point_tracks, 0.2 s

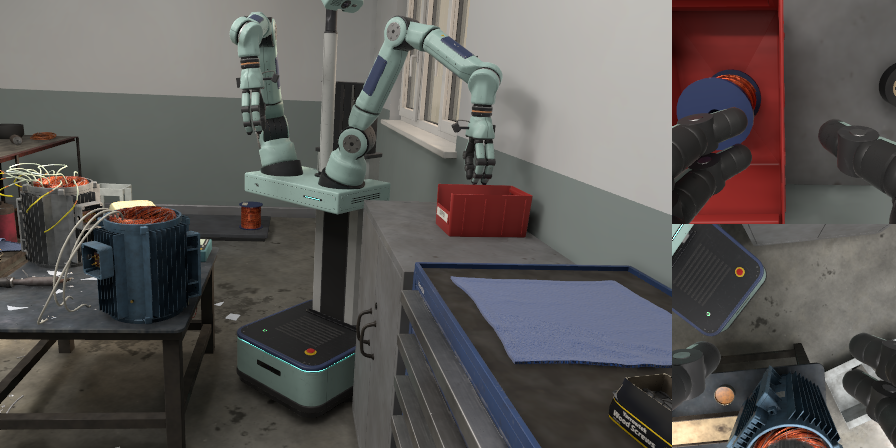R -249 -314 1761, 9 96 25, -9 25 -96, 95, tips 0 -60 177, 15 58 178, -15 58 178. L 422 -148 1675, -4 96 26, -15 -27 95, 51, tips 0 37 176, 15 -36 178, -15 -37 178. Camera 1326, 4 -97 -26
0: (252.1, 86.1, 1.731)
1: (260.9, 123.2, 1.816)
2: (252.9, 126.2, 1.705)
3: (0.000, -0.060, 0.177)
4: (0.015, 0.058, 0.178)
5: (-0.015, 0.058, 0.178)
10: (478.3, 134.5, 1.644)
11: (469.4, 172.1, 1.709)
12: (478.6, 176.4, 1.641)
13: (0.000, 0.037, 0.176)
14: (0.015, -0.036, 0.178)
15: (-0.015, -0.037, 0.178)

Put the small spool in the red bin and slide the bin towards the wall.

0: (252.0, 86.1, 1.731)
1: (260.9, 123.2, 1.816)
2: (252.8, 126.1, 1.705)
10: (473.7, 119.0, 1.647)
11: (464.9, 157.1, 1.713)
12: (473.9, 160.8, 1.645)
14: (0.015, -0.036, 0.177)
15: (-0.015, -0.036, 0.178)
